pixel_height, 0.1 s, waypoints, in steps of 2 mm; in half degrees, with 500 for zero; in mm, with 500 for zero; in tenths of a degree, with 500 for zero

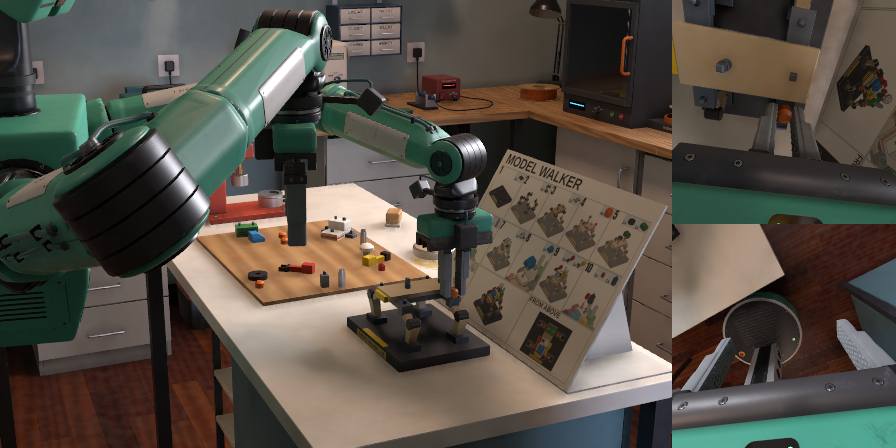R -51 315 1084, 0 100 0, 7 0 -100, 110. L 181 525 1419, 0 100 0, 93 0 38, 16. Base. Camera 1425, 0 28 96, 100 1 0

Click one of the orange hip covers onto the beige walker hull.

R294219555 L452288449499500501510 B500500499
